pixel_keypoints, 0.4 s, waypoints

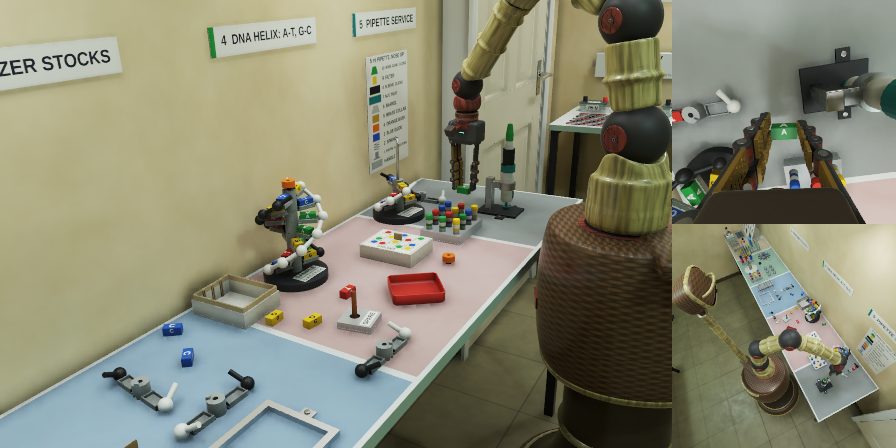R 371 -119 1726, 5 93 35, 75 20 -63, 35. Base. Camera 603, -5 -93 -35

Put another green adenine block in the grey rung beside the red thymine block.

R621371524613431515629430533 B500500500
